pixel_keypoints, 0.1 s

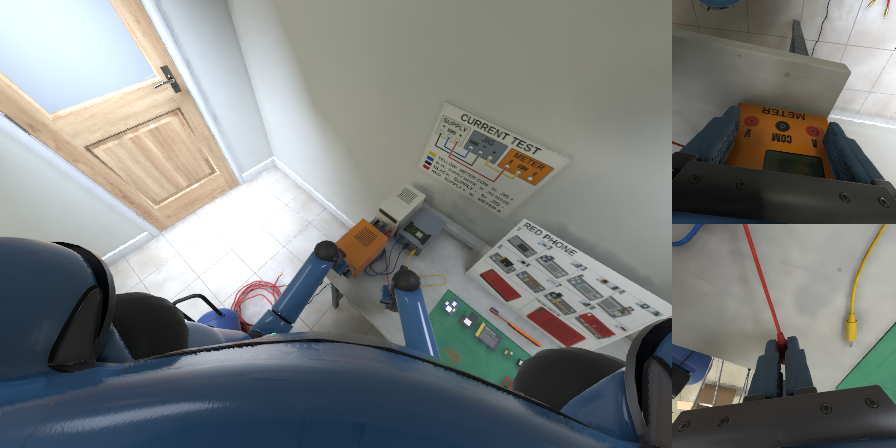R 197 298 823, -1 59 81, 98 15 -10, 10. L 13 166 885, 18 36 92, -70 -60 38, 94. Base. Camera 906, 0 -53 -85

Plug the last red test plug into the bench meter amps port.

R555609468545623472550625472 L497550503 B500500500
